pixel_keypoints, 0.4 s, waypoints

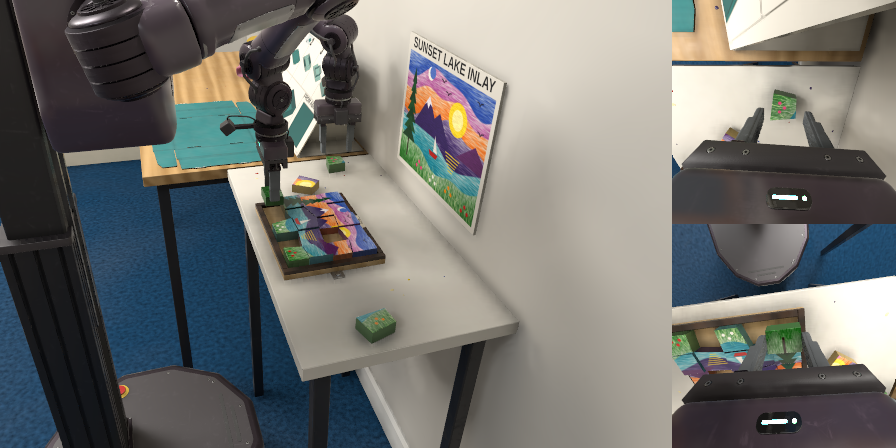R -137 -75 1192, -4 85 53, -28 -52 81, 50. L 0 -197 1417, -4 85 52, 97 -9 22, 56. Base. Camera 1445, 4 -85 -53

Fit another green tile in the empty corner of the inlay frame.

R436374504439461507434441500 L501320502513387503485389502 B500500500
